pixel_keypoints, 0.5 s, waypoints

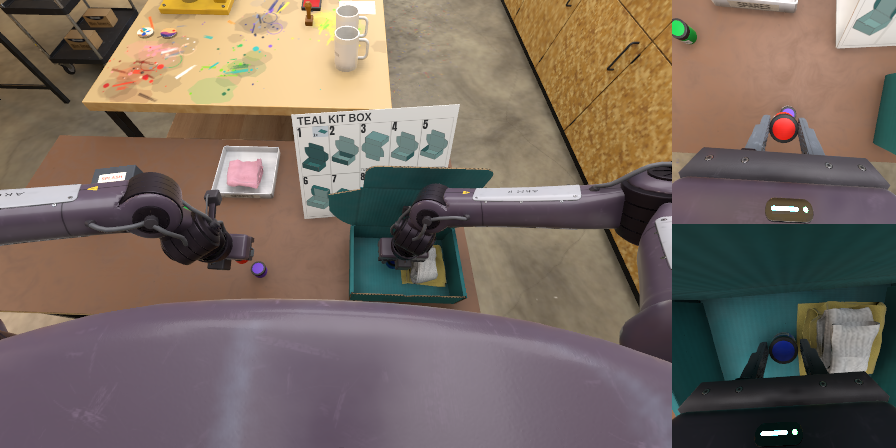R 159 97 745, 0 35 93, 100 2 -1, 46. L -223 64 631, 2 21 98, 100 4 -3, 39. Base. Camera 740, 0 -45 -89

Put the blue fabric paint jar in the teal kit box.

R569528468 L383531499410541500402540499 B500500500
